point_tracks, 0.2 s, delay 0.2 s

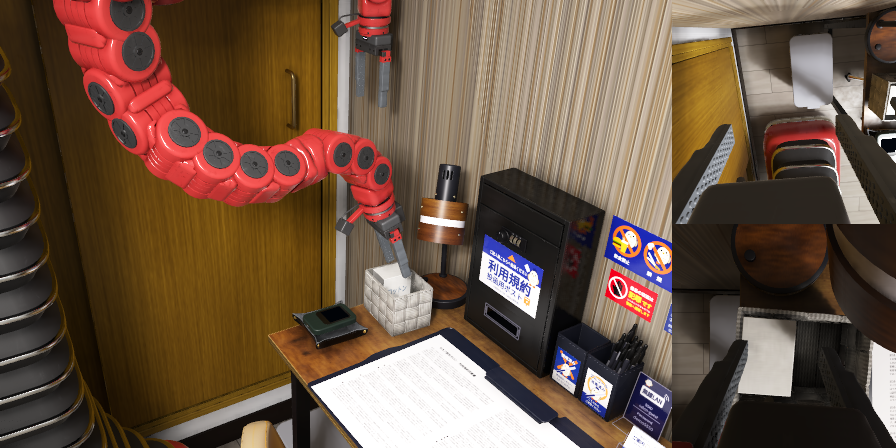R 124 81 1353, 29 77 57, 44 42 -80, 56. L 77 -282 1464, -1 89 46, 50 40 -77, 80. Camera 810, 1 -89 -46
0: (381.1, 216.9, 1.285)
1: (386.8, 254.1, 1.383)
2: (405.8, 271.5, 1.323)
10: (372.1, 39.8, 1.409)
11: (382.7, 101.1, 1.426)
12: (358.1, 89.4, 1.503)

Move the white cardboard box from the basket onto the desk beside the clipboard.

0: (382.1, 222.7, 1.289)
1: (388.0, 259.4, 1.387)
2: (407.1, 276.9, 1.326)
10: (371.8, 39.7, 1.409)
11: (382.4, 101.0, 1.426)
12: (357.9, 89.3, 1.503)
